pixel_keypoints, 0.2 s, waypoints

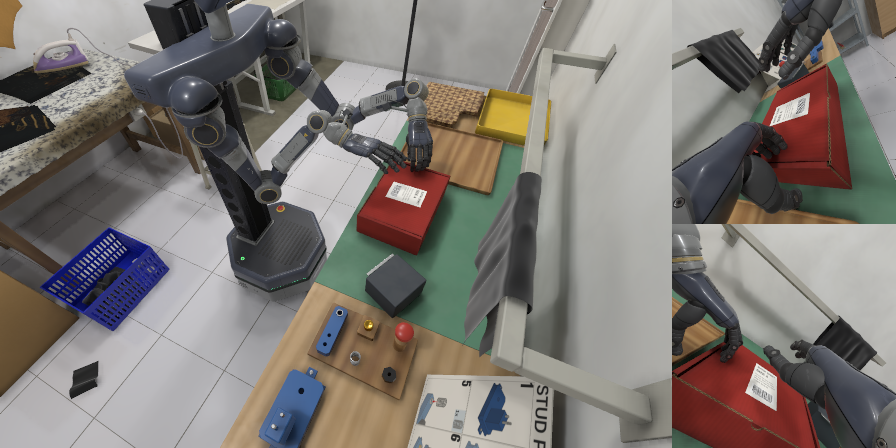R 142 -177 985, 49 72 50, 74 -3 -68, 40, tips 69 77 96, 26 131 109, 4 132 120, -17 118 118, -37 95 105. L 265 -214 1093, 3 78 63, -2 -63 78, 61, tips 14 -9 124, 21 -84 125, 4 -85 125, -13 -85 122, -28 -87 109. Base. Camera 817, -2 -62 -78

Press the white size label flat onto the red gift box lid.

R527366500538417496550414505t488527477i501511490m501517486r499527480l496526481 L579359501572402498576416506t500500500i500500500m500501500r500500500l500500500 B500500500
